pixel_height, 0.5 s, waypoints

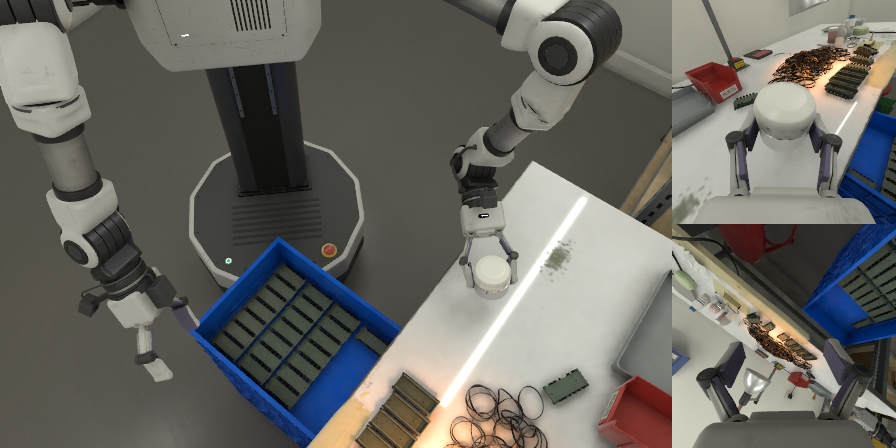R -248 815 227, 39 77 -51, 13 50 85, 96. L 260 894 376, 7 23 -97, -99 16 -3, 61. Camera 988, -1 88 48, 100 1 0

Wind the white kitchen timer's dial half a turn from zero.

R179351173500500500500 L549257072506474516490
